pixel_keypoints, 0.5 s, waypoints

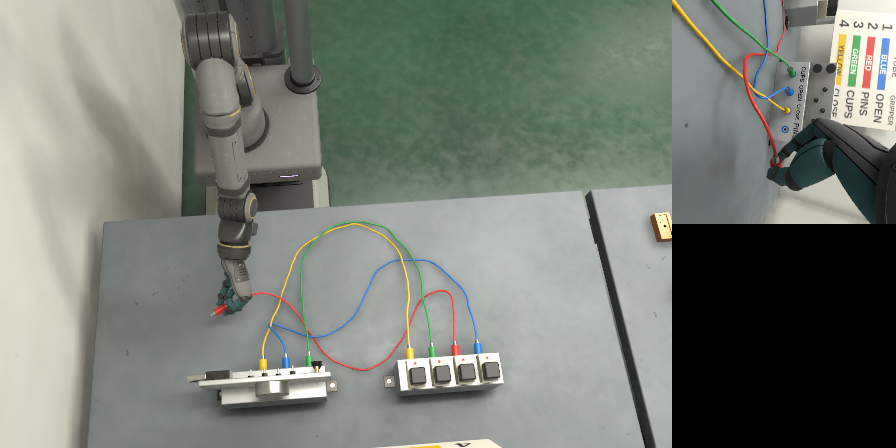R -225 168 1235, -55 67 49, 57 74 -37, 4, tips 13 27 104, 13 49 105, 5 37 53. Base. Camera 1282, 0 -37 -93

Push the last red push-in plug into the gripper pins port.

R409573497393646486401651490t503521492i504479490m500500500 B500500500
